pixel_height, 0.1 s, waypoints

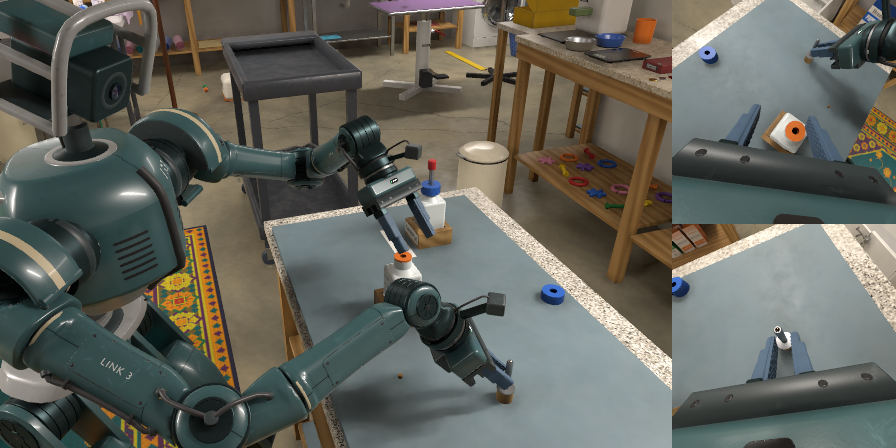R 229 631 615, 68 73 7, 10 0 -99, 19. L 123 524 840, 45 75 -48, -74 0 -68, 64. Base. Camera 703, -2 50 86, 100 3 0

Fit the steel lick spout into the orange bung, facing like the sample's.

R505378056500499499481 L463243157499475499500 B500500499
